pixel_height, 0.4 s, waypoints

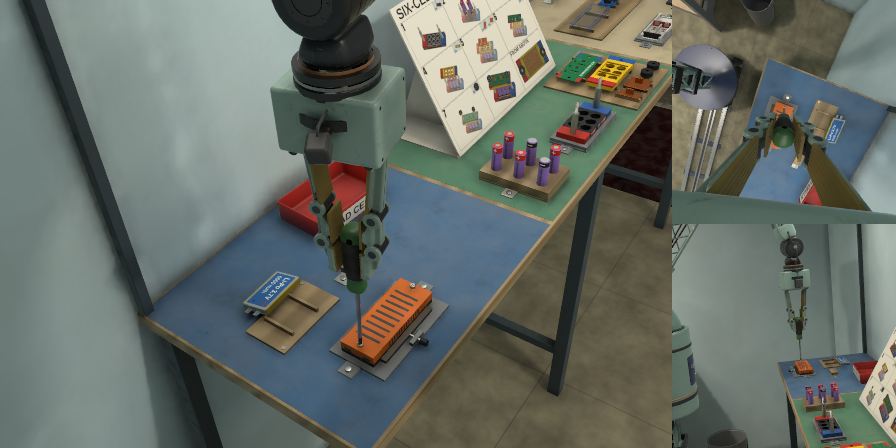R -27 577 647, 0 100 0, -90 0 43, 30. Base. Camera 771, -5 63 77, 100 8 0

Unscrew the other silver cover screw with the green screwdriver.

R351253192500424500470 B500500500
